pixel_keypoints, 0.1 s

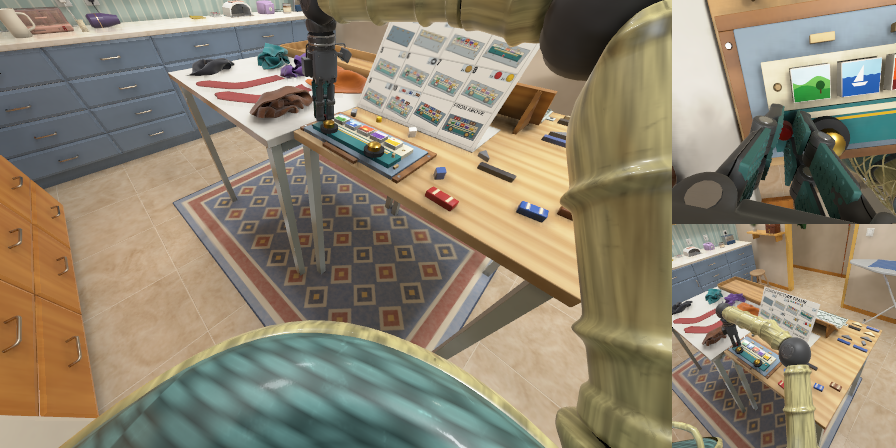R -35 -320 640, 0 67 74, 32 71 -63, 13. Base. Camera 1135, 0 -67 -74

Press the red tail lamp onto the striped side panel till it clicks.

R484257502485331495488334508 B500500500
